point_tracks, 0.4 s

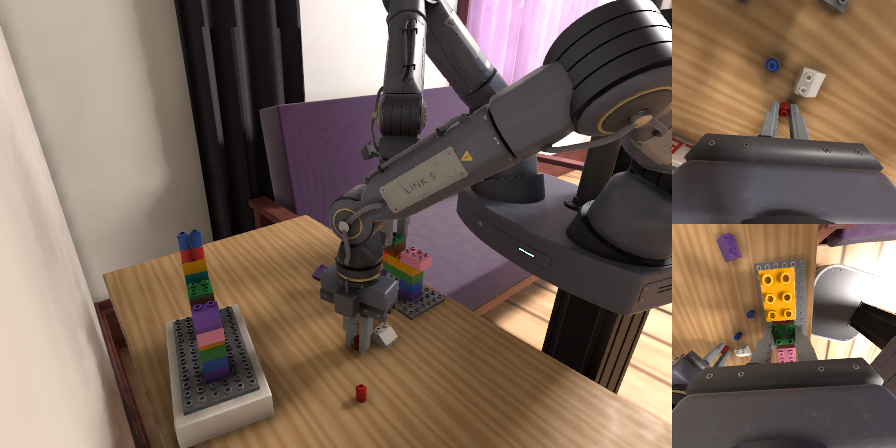R 113 21 748, 1 91 42, 79 -27 56, 31. L 35 188 634, 1 91 42, 85 21 -49, 14. Base. Camera 455, -1 -91 -42
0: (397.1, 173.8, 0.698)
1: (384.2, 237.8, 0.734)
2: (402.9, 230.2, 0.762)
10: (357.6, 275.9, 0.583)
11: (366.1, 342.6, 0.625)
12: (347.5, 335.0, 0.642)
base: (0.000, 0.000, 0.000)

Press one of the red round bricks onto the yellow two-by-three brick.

0: (397.4, 174.5, 0.699)
1: (382.7, 239.2, 0.732)
2: (405.0, 230.1, 0.766)
10: (357.5, 276.3, 0.583)
11: (362.0, 341.3, 0.629)
12: (351.2, 336.9, 0.639)
